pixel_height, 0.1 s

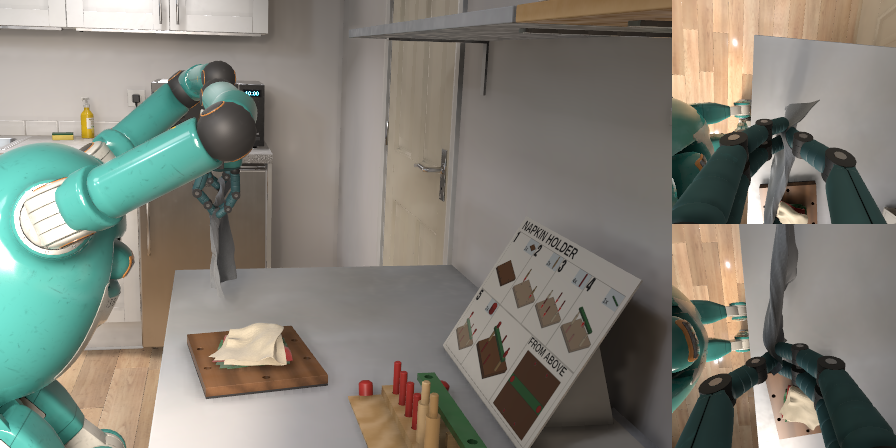R -229 319 1527, -2 99 16, 98 -1 17, 0, tips 0 -15 144, 12 -2 145, -12 -2 146. L -258 288 1694, -3 99 16, 98 0 19, 0, tips 0 7 145, 12 -3 147, -12 -3 147. Base. Camera 559, 1 22 98, 100 -3 0

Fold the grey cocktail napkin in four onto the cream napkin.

R212209239500499501500t500512495i500493496m500492495 L211180271499500500500t500482491i500514493m500516492 B500500500
